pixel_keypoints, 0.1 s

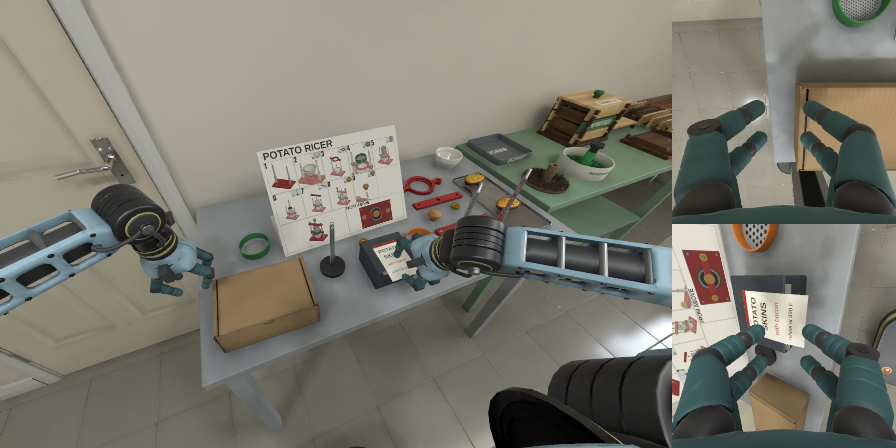R 164 88 590, -18 27 95, 30 93 -20, 35, tips 19 -26 131, 19 26 131, -19 26 131, -19 -26 131. L -302 117 550, -5 59 80, 95 -23 23, 36, tips 19 26 131, 19 -26 131, -19 -26 131, -19 26 131. Base. Head -22 44. Camera 607, 0 -72 -70

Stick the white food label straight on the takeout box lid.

R600548511566539510576579508t500498500i500503500m500502500r500498500 L328538501371575502339588499t500501500i500500500m500500501r500500500 B500500500
